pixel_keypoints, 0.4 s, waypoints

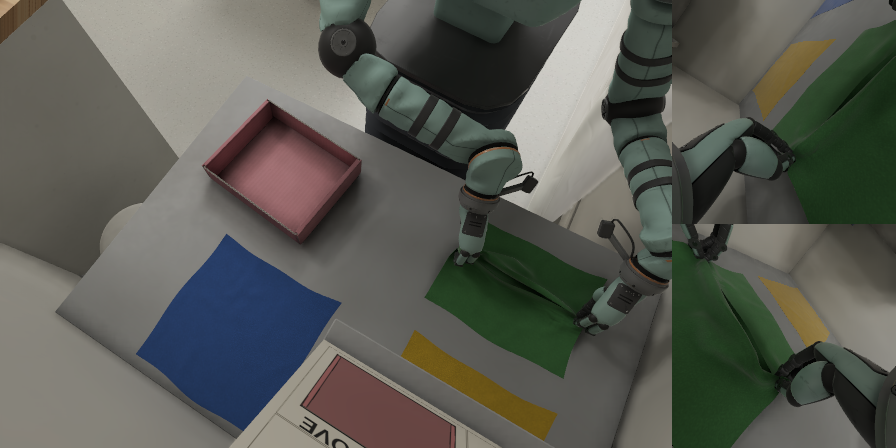R 240 50 798, 3 36 93, -26 90 -34, 0, tips 13 43 100, 19 50 105, 4 48 105. L 437 160 749, 3 36 93, 52 -80 30, 0, tips 17 -43 101, 17 -53 106, 3 -41 101. Base. Camera 1598, -3 -36 -93

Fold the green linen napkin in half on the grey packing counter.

R640491465623519470621535470t504521486i497478489m500489495 L786602462746617468742632468t501477485i500527488m500502499 B500500500
